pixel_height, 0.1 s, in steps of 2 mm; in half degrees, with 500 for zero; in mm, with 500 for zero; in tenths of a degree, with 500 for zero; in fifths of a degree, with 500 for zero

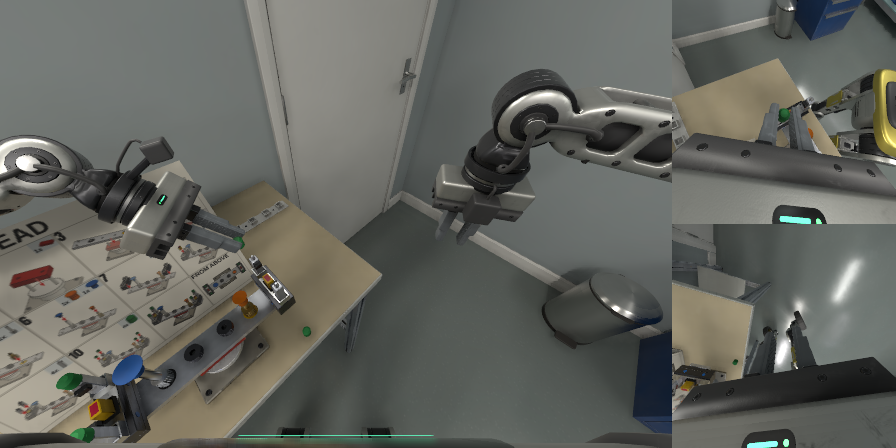R 200 305 243, 0 100 0, 96 0 -26, 24. L -165 289 221, 72 69 6, 9 0 -100, 16. Base. Head 0 49. Camera 1357, 0 75 66, 100 0 0

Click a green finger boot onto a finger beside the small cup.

R450234526 L242244525500501500484 B500500500 E500500
